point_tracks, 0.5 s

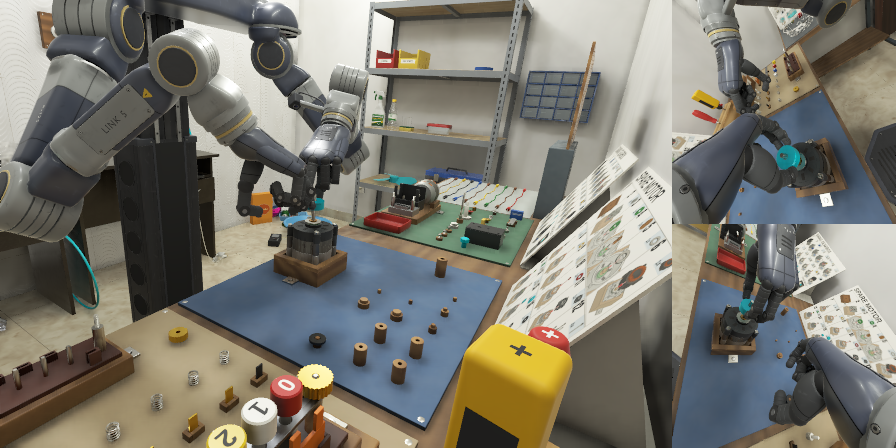R -90 -8 574, -6 95 32, 92 -7 38, 23, tips 16 21 106, 17 74 108, 6 44 74, -10 40 66, -21 39 60. L -42 -47 718, -6 95 32, 35 -28 89, 33, tips 15 -23 124, 24 -70 125, 6 -72 125, -10 -41 60, -21 -40 54. Base. Camera 332, 6 -95 -32
0: (275.9, 135.8, 0.535)
1: (260.4, 218.4, 0.565)
2: (288.7, 216.6, 0.582)
3: (0.016, 0.021, 0.106)
4: (0.017, 0.074, 0.108)
5: (0.006, 0.044, 0.074)
6: (-0.010, 0.040, 0.066)
7: (-0.021, 0.039, 0.060)
10: (315.8, 132.2, 0.680)
11: (318.1, 194.6, 0.742)
12: (306.8, 200.9, 0.695)
13: (0.015, -0.023, 0.124)
14: (0.024, -0.070, 0.125)
15: (0.006, -0.072, 0.125)
16: (-0.010, -0.041, 0.060)
17: (-0.021, -0.040, 0.054)
base: (0.000, 0.000, 0.000)

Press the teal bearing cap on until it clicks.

0: (275.8, 135.7, 0.535)
1: (260.3, 218.3, 0.565)
2: (288.7, 216.6, 0.582)
4: (0.016, 0.074, 0.107)
6: (-0.010, 0.040, 0.065)
7: (-0.021, 0.039, 0.059)
10: (314.9, 144.4, 0.688)
11: (315.8, 206.0, 0.743)
12: (307.8, 211.0, 0.709)
13: (0.016, -0.028, 0.124)
14: (0.023, -0.069, 0.124)
15: (0.006, -0.069, 0.124)
